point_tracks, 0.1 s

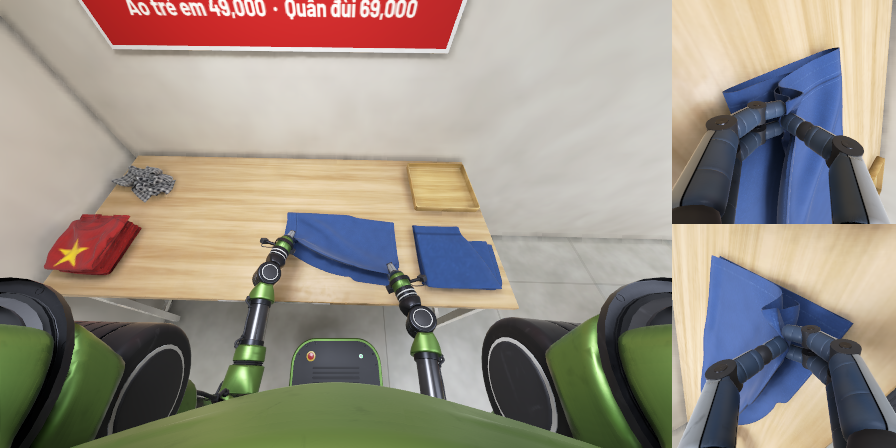R 205 180 829, 0 -12 99, 38 92 11, 0, tips 0 -5 141, 12 7 144, -12 6 144. L -184 67 909, 1 -14 99, 40 -91 -13, 0, tips 0 5 141, 12 -7 144, -12 -6 144. Base. Head 0 57. Camera 1649, 0 -54 -84
0: (399.8, 284.4, 0.710)
1: (389.5, 269.3, 0.828)
2: (391.4, 274.1, 0.830)
3: (0.000, -0.005, 0.141)
4: (0.012, 0.007, 0.144)
5: (-0.012, 0.006, 0.144)
10: (282.3, 246.8, 0.790)
11: (290.5, 237.4, 0.907)
12: (288.6, 241.8, 0.910)
13: (0.000, 0.005, 0.141)
14: (0.012, -0.007, 0.144)
15: (-0.012, -0.006, 0.144)
base: (0.000, 0.000, 0.000)
head: (0.000, 1.001)

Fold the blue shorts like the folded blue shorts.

0: (399.9, 292.0, 0.710)
1: (390.0, 272.9, 0.826)
2: (391.8, 277.6, 0.830)
3: (0.000, 0.016, 0.129)
4: (0.012, -0.012, 0.135)
5: (-0.012, -0.012, 0.135)
10: (281.9, 252.7, 0.788)
11: (290.0, 240.3, 0.903)
12: (288.2, 244.6, 0.907)
13: (0.000, -0.015, 0.129)
14: (0.012, 0.011, 0.135)
15: (-0.012, 0.010, 0.136)
